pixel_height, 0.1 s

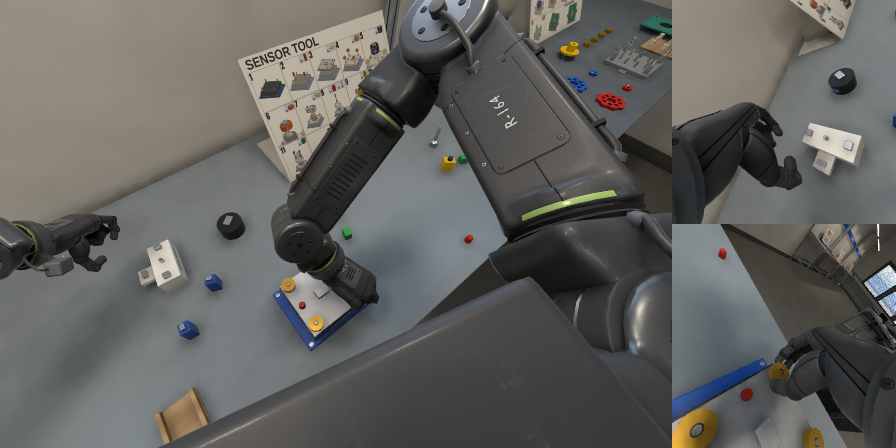R 37 519 182, 0 100 1, 92 1 -40, 19, tips 12 23 104, 20 54 105, 5 56 105, -8 34 53, -18 33 48. L -406 453 234, 0 100 0, -1 0 -100, 20, tips 14 -17 90, 14 -62 92, 5 -36 62, -8 -34 55, -18 -32 50. Base. Head -23 57. Camera 584, 0 84 54, 100 0 0

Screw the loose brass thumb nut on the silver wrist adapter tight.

R354290066499569501485t503514496i498491498m500492498r500500498l501500499 L110249132500500500501t500501501i501500500m500500500r500500500l501500499 B500500500
